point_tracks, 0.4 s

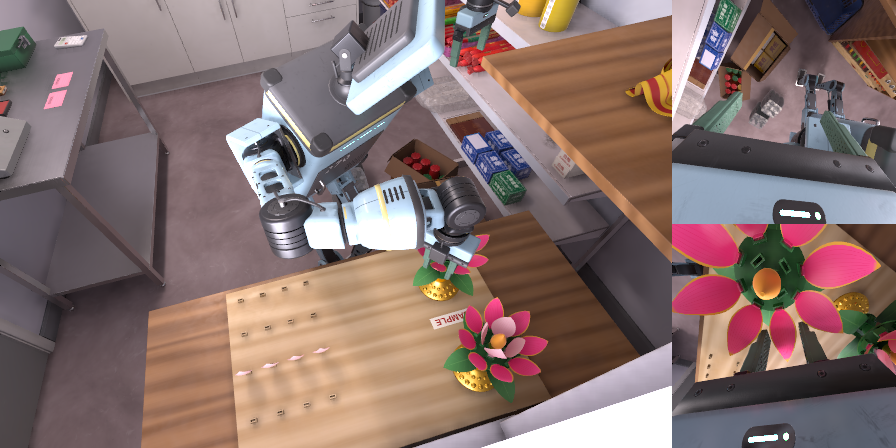R 225 96 785, 3 64 77, 81 43 -40, 41. L 369 -478 998, 7 59 81, -76 56 -34, 110. Base. Camera 890, -7 -59 -81
0: (448.6, 232.9, 0.693)
1: (424.6, 259.9, 0.797)
2: (450.0, 273.2, 0.773)
10: (477.8, 6.0, 0.901)
11: (452.0, 61.6, 0.976)
12: (481.4, 43.3, 1.020)
base: (0.000, 0.000, 0.000)

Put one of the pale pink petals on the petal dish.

0: (449.1, 226.9, 0.674)
1: (424.6, 254.9, 0.779)
2: (450.0, 269.3, 0.753)
